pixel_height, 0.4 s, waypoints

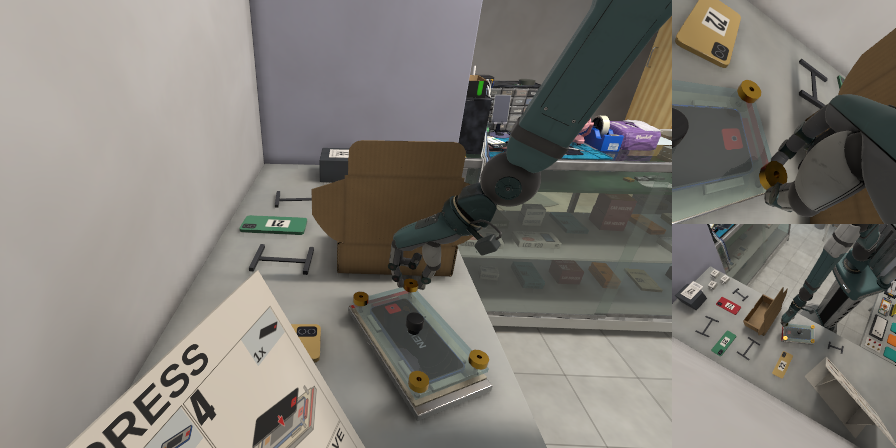R 132 401 515, 0 100 0, -90 0 43, 7, tips 8 31 124, 18 62 125, 7 44 70. Base. Camera 452, 0 49 87, 100 -1 0

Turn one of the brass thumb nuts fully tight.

R410281051500500500509t507494500i497507500m500500500 B500500500
